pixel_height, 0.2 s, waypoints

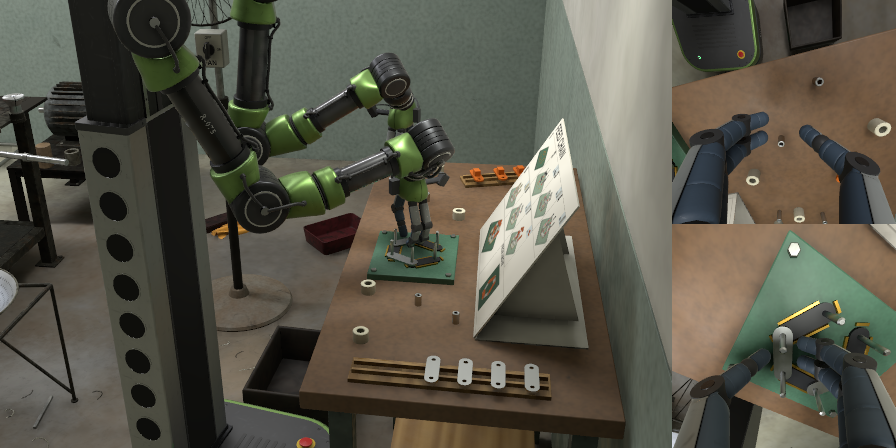R 131 785 1538, 0 100 0, 44 0 -90, 29, tips 0 -24 145, 12 23 146, -12 21 146. L 135 728 1808, -1 100 1, 49 0 87, 33, tips 0 26 145, 12 -25 147, -12 -25 147. Base. Camera 820, -1 44 90, 100 3 0

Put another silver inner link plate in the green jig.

R407218077500501500503t500500500i500502500m500503500 L405181088499527499499t500500500i500501500m500500500 B500500500
